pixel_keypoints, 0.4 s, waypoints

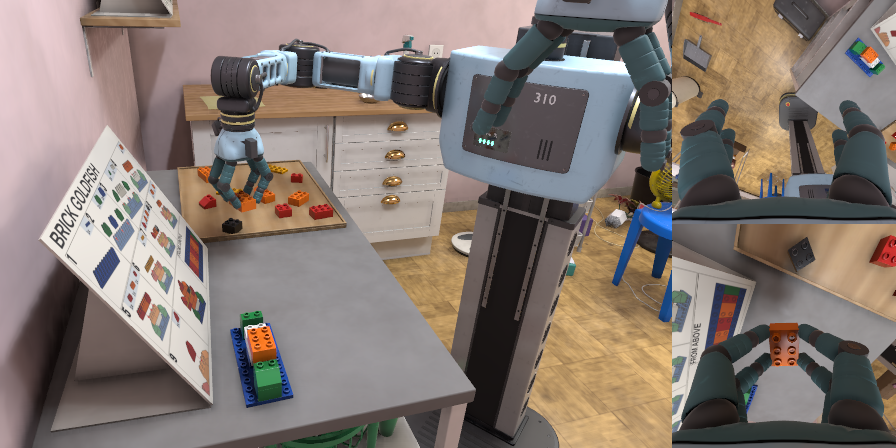R -180 -53 936, -4 89 45, 77 -26 58, 25, tips 19 -21 130, 19 21 130, -19 21 130, -19 -20 131. L 192 -78 408, -4 89 45, -80 -30 53, 112, tips 19 66 131, 19 -66 131, -19 -66 131, -19 66 131. Base. Camera 511, 4 -89 -45

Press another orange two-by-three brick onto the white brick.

R409434310404541327422536315t500518493i500471486m500470486r500530485 L770128499653338500819385500 B500500500
